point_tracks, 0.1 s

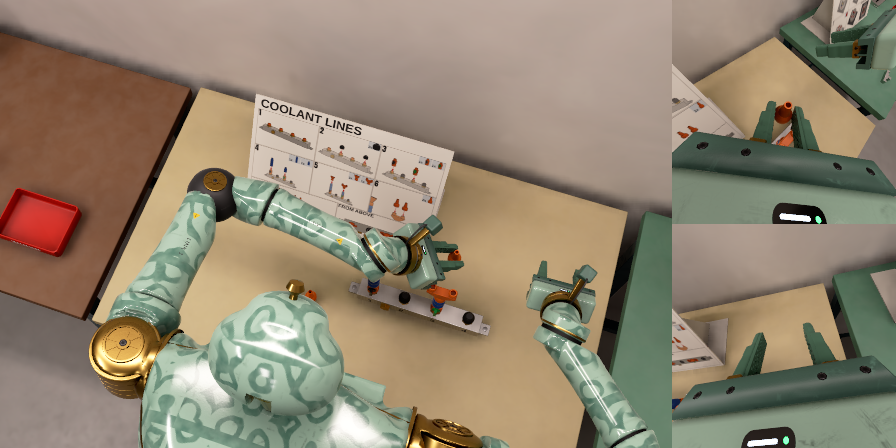R 422 91 1494, 23 -44 87, 96 26 -13, 53. L 219 61 1480, 74 4 67, 28 89 -36, 24. Base. Camera 1663, -1 -38 -93
0: (559.7, 305.1, 1.390)
1: (539.8, 266.3, 1.499)
2: (578.2, 276.7, 1.489)
10: (408.5, 254.9, 1.400)
11: (456.1, 266.5, 1.472)
12: (448.3, 245.3, 1.488)
base: (0.000, 0.000, 0.000)

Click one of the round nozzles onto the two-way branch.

0: (559.5, 305.1, 1.390)
1: (539.5, 266.2, 1.498)
2: (577.9, 276.5, 1.489)
10: (421.1, 269.9, 1.427)
11: (465.6, 277.0, 1.502)
12: (462.4, 267.1, 1.510)
